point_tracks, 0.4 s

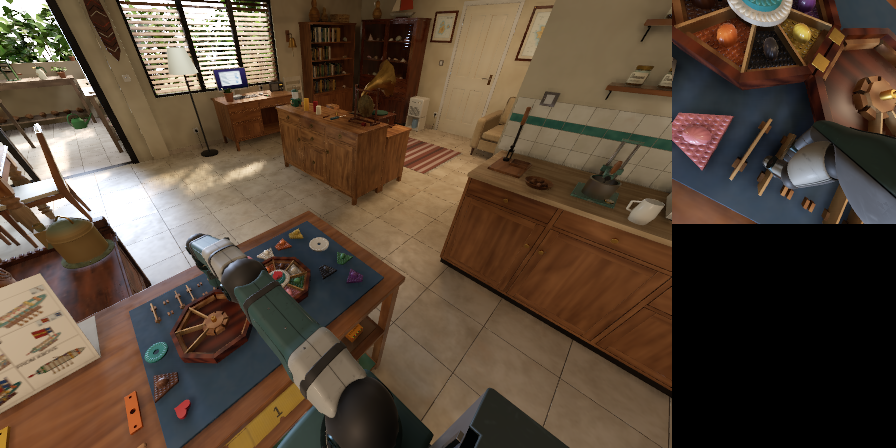R -474 211 989, -40 20 89, 36 93 -5, 0, tips 37 50 120, 20 47 120, 5 40 64. Base. Camera 1650, 0 -79 -61
0: (216.0, 275.1, 0.882)
1: (216.0, 273.1, 0.990)
2: (217.7, 277.8, 0.989)
3: (0.037, 0.050, 0.120)
4: (0.020, 0.047, 0.120)
5: (0.005, 0.040, 0.064)
base: (0.000, 0.000, 0.000)

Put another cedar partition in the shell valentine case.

0: (215.7, 273.5, 0.878)
1: (215.7, 271.8, 0.986)
2: (217.4, 276.5, 0.985)
3: (0.033, 0.053, 0.119)
4: (0.020, 0.045, 0.120)
